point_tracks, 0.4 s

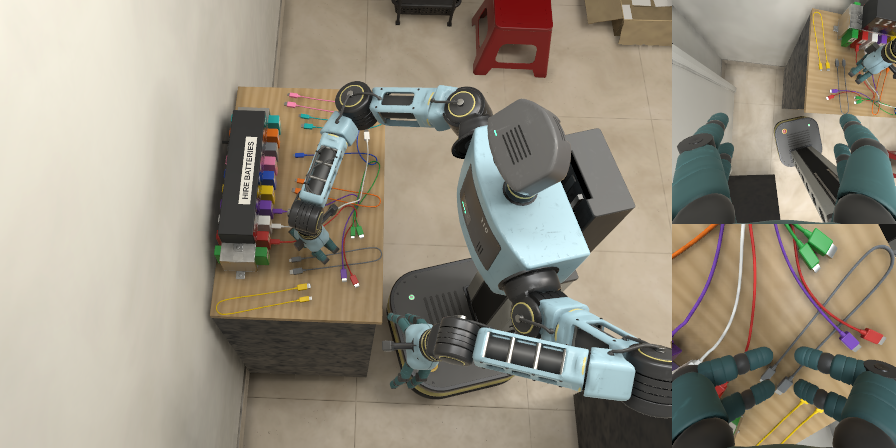R -54 58 1696, 7 34 94, 73 63 -28, 18, tips 19 -17 109, 19 17 109, -19 17 109, -19 -17 109. L 132 251 1287, -32 25 91, -1 -97 25, 112, tips 19 66 131, 19 -66 131, -19 -66 131, -19 66 131. Base. Camera 2435, -1 -40 -92
0: (309.6, 230.1, 1.584)
1: (309.2, 240.4, 1.702)
2: (319.5, 249.5, 1.691)
3: (0.019, -0.017, 0.109)
4: (0.019, 0.017, 0.109)
5: (-0.019, 0.017, 0.109)
6: (-0.019, -0.017, 0.109)
10: (428.5, 344.8, 1.177)
11: (400.0, 316.0, 1.304)
12: (402.5, 383.2, 1.270)
13: (0.019, 0.066, 0.131)
14: (0.019, -0.066, 0.131)
15: (-0.019, -0.066, 0.131)
16: (-0.019, 0.066, 0.131)
base: (0.000, 0.000, 0.000)

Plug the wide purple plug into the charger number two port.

0: (330.7, 253.7, 1.559)
1: (325.5, 261.0, 1.677)
2: (339.7, 262.6, 1.675)
6: (-0.019, -0.016, 0.109)
10: (428.7, 344.9, 1.177)
11: (400.1, 316.0, 1.303)
12: (402.7, 383.3, 1.270)
